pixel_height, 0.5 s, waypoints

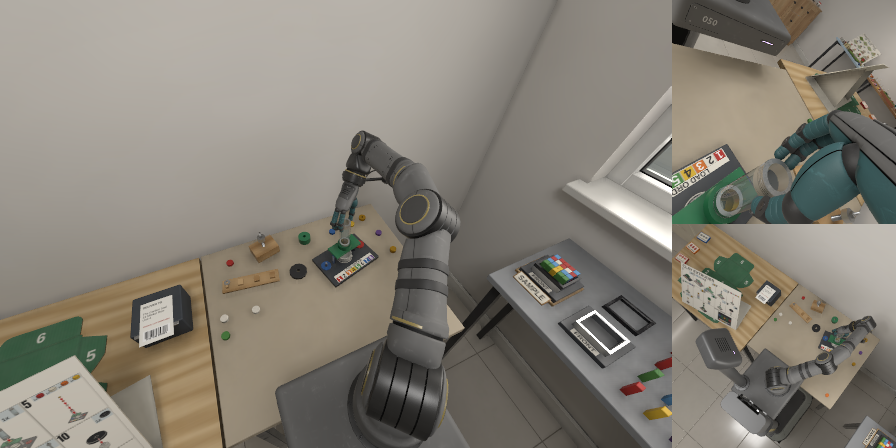R 27 577 528, 0 100 -4, -59 -3 -81, 39, tips 13 14 104, 17 65 106, 3 65 105. Base. Camera 750, 0 74 67, 100 0 0

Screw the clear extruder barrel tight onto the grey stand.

R345222174500500500501t500500500i500500500m500500500 B500500500
